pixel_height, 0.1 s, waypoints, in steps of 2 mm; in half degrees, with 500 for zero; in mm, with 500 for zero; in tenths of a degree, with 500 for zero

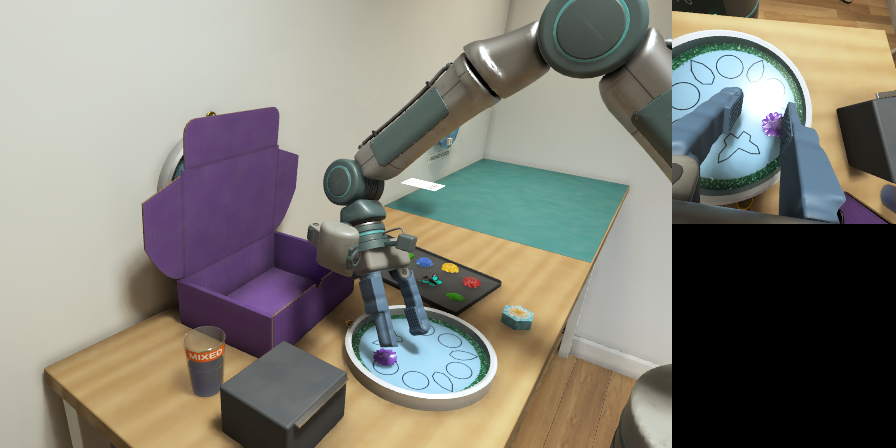R 103 414 585, 25 80 -54, -85 -7 -51, 50. Base. Camera 1292, 2 37 93, 100 -5 0

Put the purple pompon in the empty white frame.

R386335439484544493500 B500499500
